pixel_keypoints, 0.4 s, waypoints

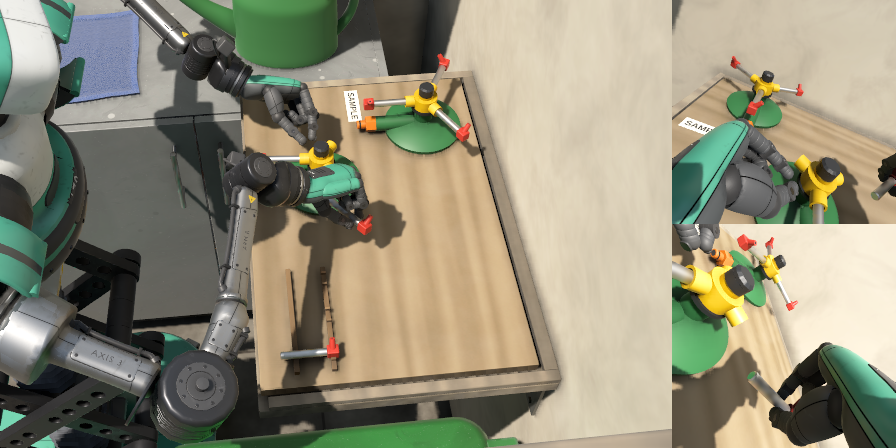R 27 -11 1382, 43 66 61, 71 -67 22, 0, tips 15 35 124, 16 57 125, 7 45 63, -10 42 56, -22 42 51. L -51 -150 1484, 44 90 -4, -86 40 -31, 0, tips 15 -38 124, 16 -56 125, 6 -43 74, -10 -40 66, -21 -39 60. Base. Camera 1191, 1 -60 -80

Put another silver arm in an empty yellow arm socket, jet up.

R481379522512466518519459515t502514495i503487495m500500500r500500500l501499501 L439273500t500500500m500500500r500500500l500500500 B500500500
